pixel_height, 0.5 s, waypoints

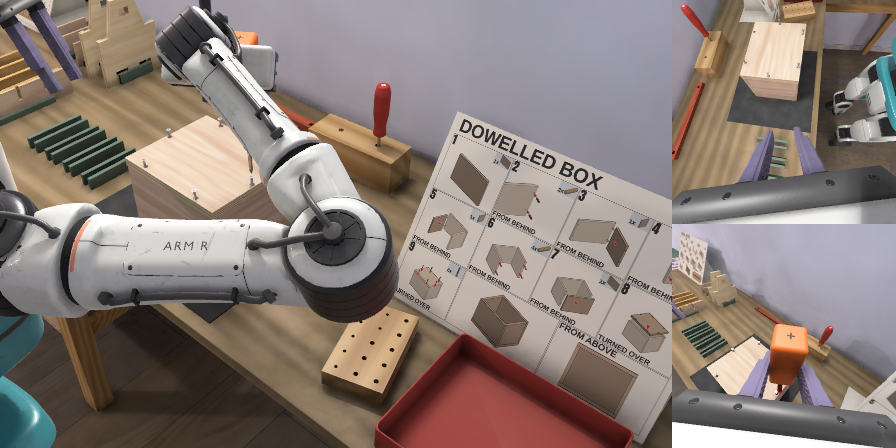R -119 496 876, 9 62 78, 99 0 -11, 42. L -441 581 1044, 40 90 -17, -41 1 -91, 37. Base. Camera 812, 1 65 76, 100 -1 0

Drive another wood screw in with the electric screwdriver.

R245093304500500500490 L062078231 B500500500
